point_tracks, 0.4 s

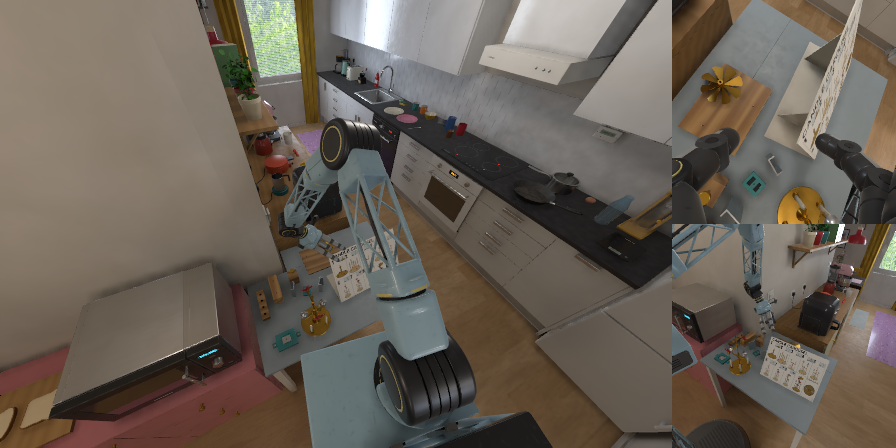R -70 101 1127, 44 36 82, 76 35 -55, 81, tips 0 -60 176, 30 124 157, 0 44 178, -30 124 157. Base. Camera 1236, 0 -68 -73
0: (308.3, 235.5, 1.028)
1: (314.0, 239.1, 1.155)
2: (328.5, 247.1, 1.099)
3: (0.000, -0.060, 0.176)
4: (0.030, 0.124, 0.157)
5: (0.000, 0.044, 0.178)
6: (-0.030, 0.124, 0.157)
base: (0.000, 0.000, 0.000)

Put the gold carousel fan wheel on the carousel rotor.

0: (311.9, 221.4, 1.090)
1: (315.6, 225.5, 1.214)
2: (327.5, 229.0, 1.184)
3: (0.000, -0.045, 0.176)
4: (0.030, 0.125, 0.157)
5: (0.000, 0.032, 0.178)
